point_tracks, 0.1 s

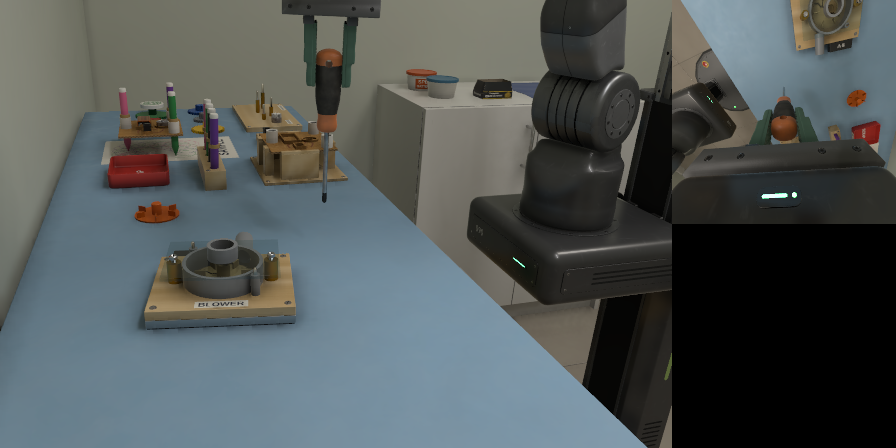R -9 -181 747, -4 88 48, -100 -3 -3, 31. Base. Camera 1172, 3 -92 -38
0: (331.5, -31.6, 0.689)
1: (348.6, 75.3, 0.747)
2: (306.6, 73.6, 0.746)
base: (0.000, 0.000, 0.000)

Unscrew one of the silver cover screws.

0: (312.4, -42.3, 0.648)
1: (328.5, 73.1, 0.699)
2: (293.2, 70.3, 0.705)
